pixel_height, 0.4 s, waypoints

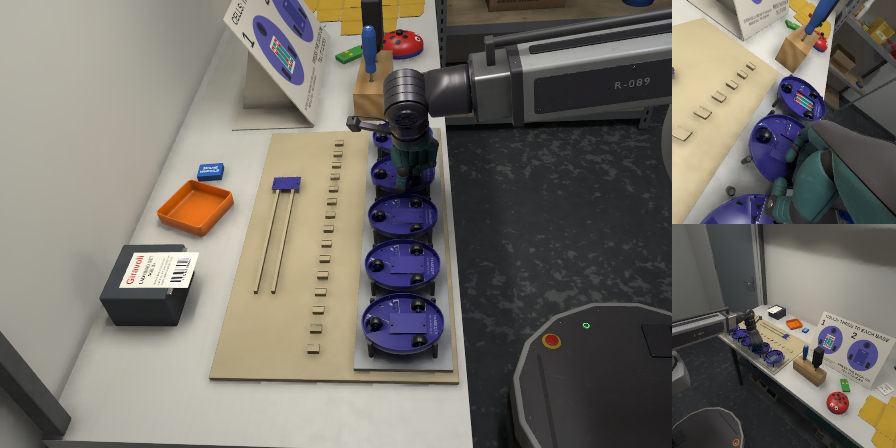R 54 733 851, -7 96 -26, 24 27 93, 9, tips 17 27 104, 18 66 103, 7 36 87, -8 31 79, -18 32 71. Base. Camera 778, -7 69 72, 100 10 0

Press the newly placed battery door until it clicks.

R405184044500500500502t500499500i499504503m500500500r499500500l500500501 B500500500
